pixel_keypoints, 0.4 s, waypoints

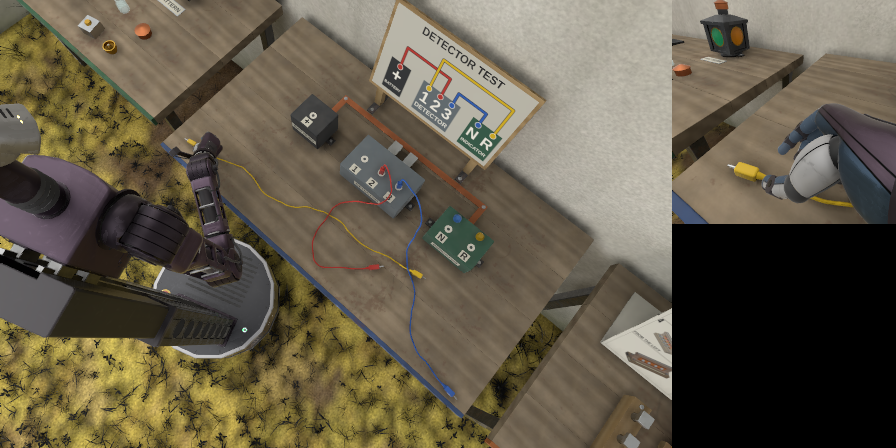R -415 -246 1265, -56 -11 82, 51 -83 24, 16, tips 13 19 104, 13 59 105, 6 37 62, -8 34 55, -18 33 50. Base. Camera 1204, 1 -27 -96

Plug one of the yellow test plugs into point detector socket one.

R368374529355381528359372526t500505500i500495500m500499499r500500500l500500500 B500500500
